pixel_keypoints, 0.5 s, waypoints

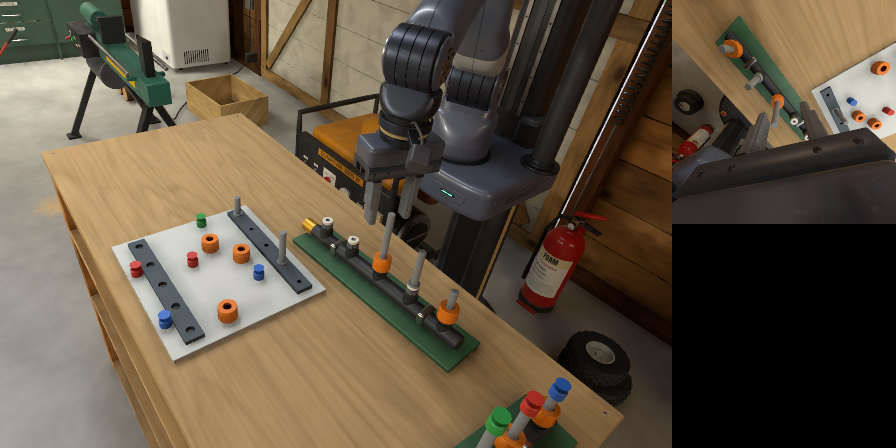R 77 -18 677, -9 79 60, -93 16 -34, 46. Base. Camera 577, 10 -79 -60

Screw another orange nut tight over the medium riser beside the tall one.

R466368576474457583450485553 B500500500
